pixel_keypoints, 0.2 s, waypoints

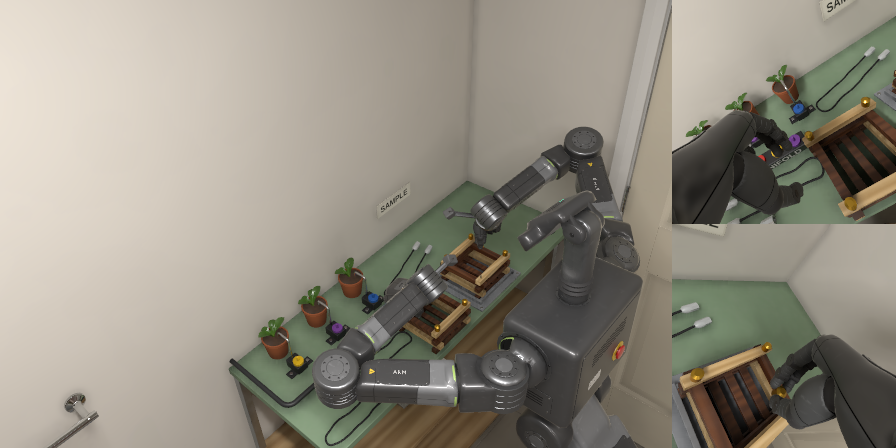R 413 51 1838, 9 76 64, 21 -65 73, 7, tips 15 34 124, 24 53 125, 6 57 125, -10 42 56, -22 42 51. L 189 215 1652, 23 68 70, 67 41 -61, 40, tips 15 -19 125, 24 -74 125, 7 -74 125, -10 -41 66, -21 -39 59. Base. Camera 1391, -10 -77 -63

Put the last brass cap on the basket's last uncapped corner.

R645495475642547477643541474t501509497i499496499m500495498r500500500l500500500 L565580500580631501565616499t500500500i500500500m500500500r500500500l500500500 B500500500
